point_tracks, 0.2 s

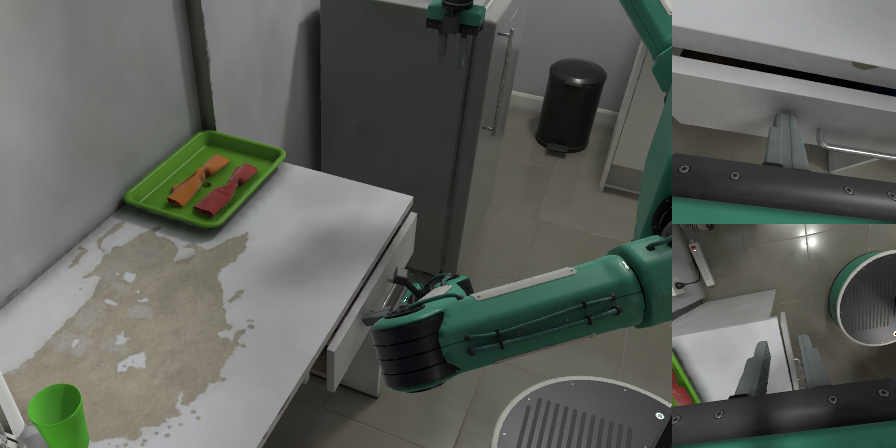R 247 -350 1443, 0 78 62, 91 26 -33, 30. L 69 194 1372, -74 27 62, 41 -56 72, 0. Base. Camera 1692, 1 -78 -62
0: (456.0, 4.9, 1.368)
1: (438.8, 58.0, 1.451)
2: (461.2, 62.1, 1.434)
10: (416.5, 307.3, 1.297)
11: (370.5, 315.1, 1.379)
12: (366.9, 321.6, 1.364)
base: (0.000, 0.000, 0.000)

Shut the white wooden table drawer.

10: (411.7, 306.4, 1.301)
11: (365.7, 313.1, 1.383)
12: (361.7, 320.2, 1.367)
